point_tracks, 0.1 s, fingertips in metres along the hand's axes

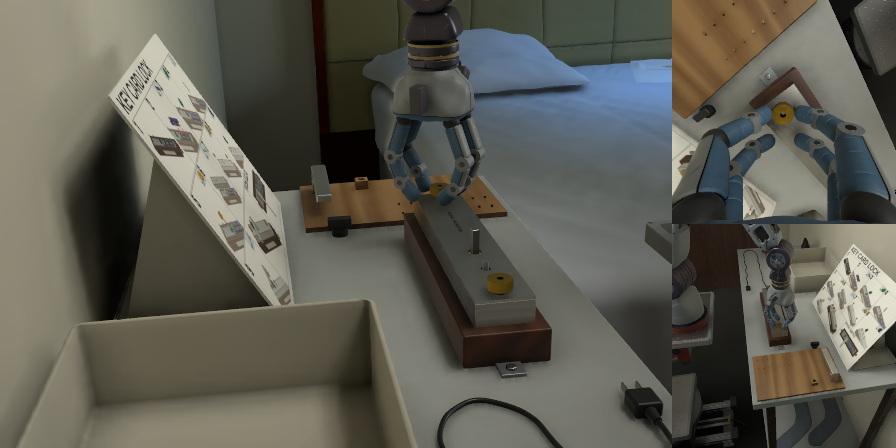R 122 -45 1005, 5 93 36, 86 14 -49, 23, tips 18 -20 147, 18 19 146, -18 20 146, -18 -19 147. Camera 1205, -5 -93 -36
0: (432.6, 90.0, 0.962)
1: (417.4, 184.3, 1.015)
2: (449.9, 188.4, 0.994)
3 thumb: (0.018, -0.020, 0.147)
4 index: (0.018, 0.019, 0.146)
5 middle: (-0.018, 0.020, 0.146)
6 ring: (-0.018, -0.019, 0.147)

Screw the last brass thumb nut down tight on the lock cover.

0: (431.3, 89.8, 0.964)
1: (418.1, 183.6, 1.018)
2: (446.6, 188.4, 0.995)
3 thumb: (0.018, -0.021, 0.147)
4 index: (0.018, 0.016, 0.146)
5 middle: (-0.018, 0.016, 0.146)
6 ring: (-0.018, -0.015, 0.147)
